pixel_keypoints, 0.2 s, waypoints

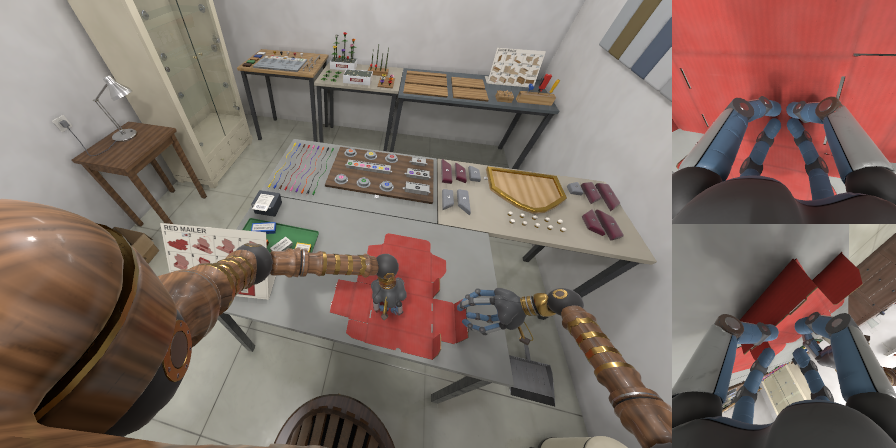R 476 321 943, -69 32 65, -68 -58 -44, 40, tips 0 -24 174, 35 0 179, 0 35 179, -35 0 179. L 217 326 1040, 20 67 72, -84 49 -23, 19, tips 0 19 178, 20 0 179, 0 -20 179, -19 1 178. Base. Camera 1030, 0 -64 -76

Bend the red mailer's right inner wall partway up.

R659623505628634506619621499t500491505i500500500m500500500r500500500 L550601508547628506557616509t500515507i500500500m500500500r485496506 B500500500
